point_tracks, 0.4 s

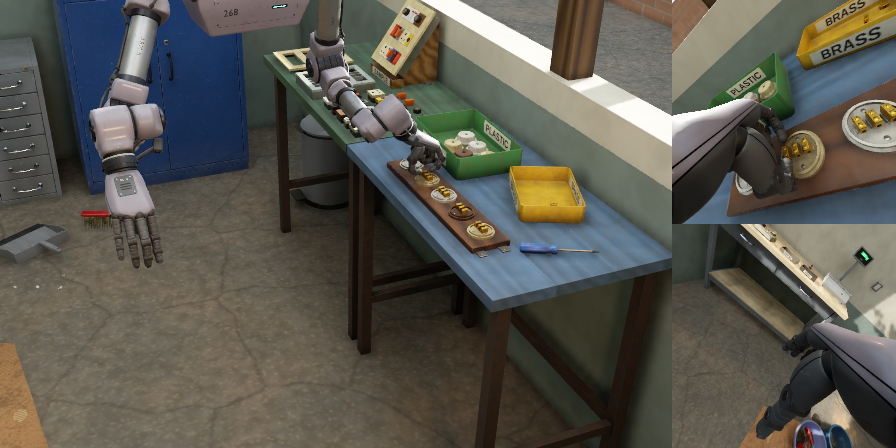R -354 36 1570, 0 86 50, 42 46 -78, 96, tips 15 -12 123, 26 105 124, 5 106 125, -16 106 122, -40 102 103. L 237 -136 2266, 1 86 51, -84 28 -47, 12, tips 16 -27 108, 23 -66 110, 5 -43 74, -11 -40 66, -27 -38 59. Base. Camera 1820, 0 -86 -50
0: (136.3, 184.9, 1.509)
1: (136.6, 227.8, 1.615)
2: (152.1, 257.4, 1.525)
3: (0.015, -0.012, 0.123)
4: (0.026, 0.105, 0.124)
5: (0.005, 0.106, 0.125)
6: (-0.016, 0.106, 0.122)
7: (-0.040, 0.102, 0.103)
10: (425.8, 131.0, 2.206)
11: (418.8, 173.6, 2.259)
12: (428.4, 170.6, 2.274)
13: (0.016, -0.027, 0.108)
14: (0.023, -0.066, 0.110)
15: (0.005, -0.043, 0.074)
16: (-0.011, -0.040, 0.066)
17: (-0.027, -0.038, 0.059)
base: (0.000, 0.000, 0.000)

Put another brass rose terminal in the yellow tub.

0: (136.3, 184.9, 1.510)
1: (136.6, 227.8, 1.616)
2: (152.0, 257.4, 1.525)
10: (425.7, 133.1, 2.209)
11: (418.9, 175.6, 2.262)
12: (428.0, 172.6, 2.277)
13: (0.016, -0.028, 0.108)
14: (0.023, -0.064, 0.110)
15: (0.005, -0.044, 0.073)
16: (-0.012, -0.040, 0.066)
